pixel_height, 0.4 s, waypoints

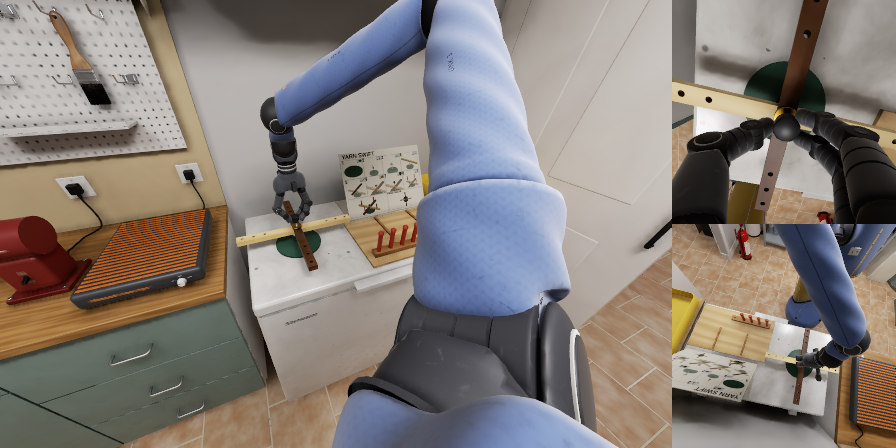R -156 458 698, 1 100 2, 85 -2 52, 23, tips 0 -23 176, 15 23 178, -15 22 177. Base. Head -49 35. Camera 589, 0 58 82, 100 0 0

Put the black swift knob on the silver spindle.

R294217120501500499485t500520492i500483494m500484494 B500500500
